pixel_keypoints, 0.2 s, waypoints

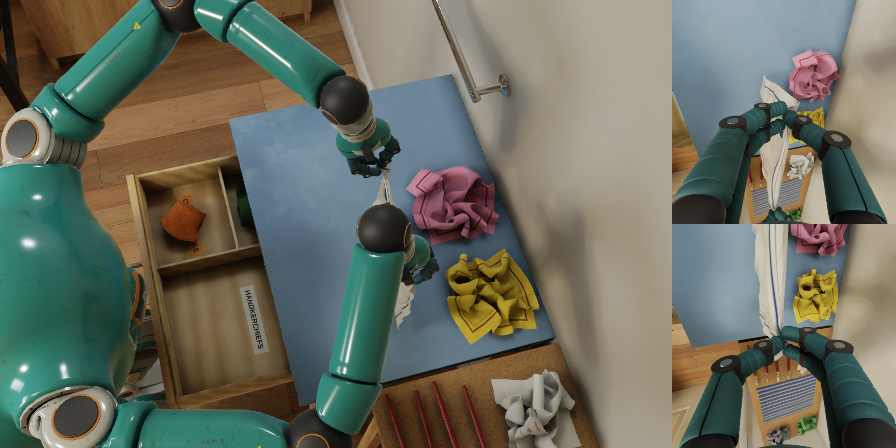R 123 82 1234, 25 31 92, 93 -35 -13, 0, tips 0 -7 143, 12 5 145, -12 6 145. L 72 -106 1319, 25 32 91, 93 -34 -14, 0, tips 0 7 147, 12 -5 147, -12 -5 148. Base. Camera 2180, 5 -41 -91

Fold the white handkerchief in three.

R570543510573578509584572510t500503499i500498499m500498499 L534366510549408510538413509t500487494i500509496m500509495
